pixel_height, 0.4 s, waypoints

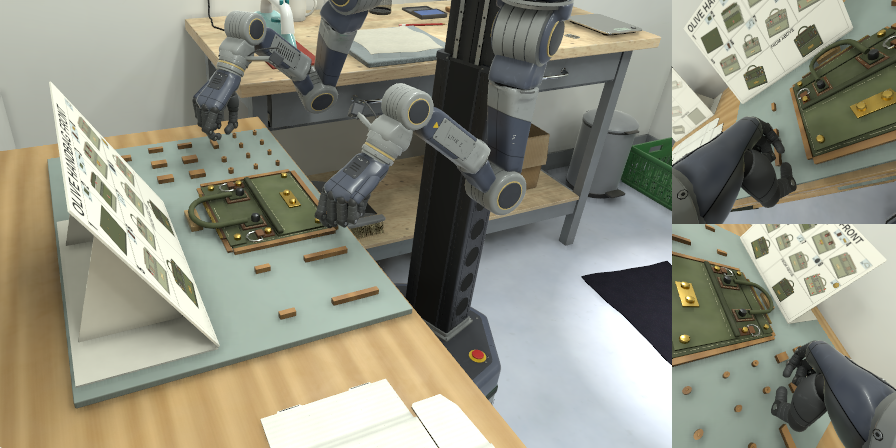R -223 570 1194, 0 100 1, -51 1 -86, 7, tips 18 31 107, 18 62 108, 7 44 74, -10 40 66, -21 39 60. L 35 594 903, 0 100 0, 80 0 59, 7, tips 18 -31 107, 18 -63 108, 7 -43 74, -10 -40 66, -21 -39 59. Base. Camera 640, 2 55 84, 100 -4 0

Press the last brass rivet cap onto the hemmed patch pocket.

R221137070500500500501t500499500i500499500m500500500l500500500 L390244062501510499499t500501500i500500500m500500500r500500500l499499500 B500500500
